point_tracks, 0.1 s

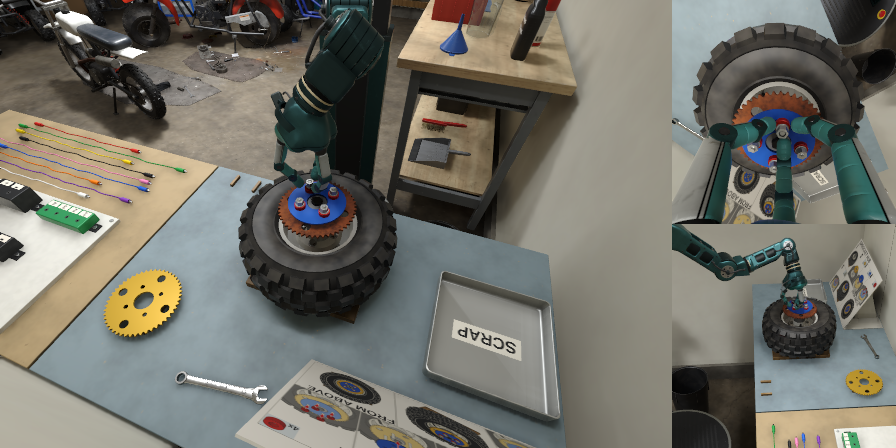R -48 -83 581, 0 64 77, 99 -8 7, 21, tips 0 -20 152, 16 9 152, -16 9 152. Base. Camera 615, 1 -64 -77
0: (304.8, 122.5, 0.489)
1: (298.5, 179.7, 0.580)
2: (320.4, 178.3, 0.583)
3: (0.000, -0.020, 0.152)
4: (0.016, 0.009, 0.152)
5: (-0.016, 0.009, 0.152)
base: (0.000, 0.000, 0.000)

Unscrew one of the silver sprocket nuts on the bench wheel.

0: (304.6, 122.4, 0.488)
1: (298.6, 176.1, 0.585)
2: (319.5, 181.7, 0.575)
3: (0.000, -0.021, 0.152)
4: (0.017, 0.010, 0.152)
5: (-0.017, 0.010, 0.152)
